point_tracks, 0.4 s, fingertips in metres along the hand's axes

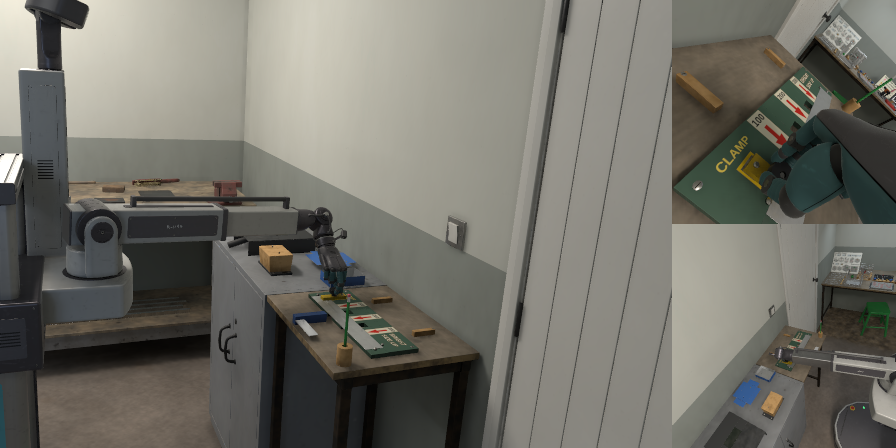R 1 206 2023, -6 97 25, 47 25 -85, 17, tips 26 32 120, 24 61 123, 6 66 123, -8 28 64, -17 31 56. Base. Camera 739, 7 -97 -24
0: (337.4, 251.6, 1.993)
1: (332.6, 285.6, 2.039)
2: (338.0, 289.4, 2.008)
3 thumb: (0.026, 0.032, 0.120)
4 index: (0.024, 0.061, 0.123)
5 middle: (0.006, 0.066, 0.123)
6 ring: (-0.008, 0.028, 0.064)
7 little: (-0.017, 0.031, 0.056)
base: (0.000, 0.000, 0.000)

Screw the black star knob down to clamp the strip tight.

0: (337.5, 251.7, 1.992)
1: (333.9, 286.5, 2.031)
2: (336.9, 288.6, 2.014)
3 thumb: (0.019, 0.056, 0.111)
4 index: (0.021, 0.044, 0.117)
5 middle: (0.005, 0.048, 0.115)
6 ring: (-0.008, 0.028, 0.063)
7 little: (-0.016, 0.031, 0.057)
base: (0.000, 0.000, -0.001)
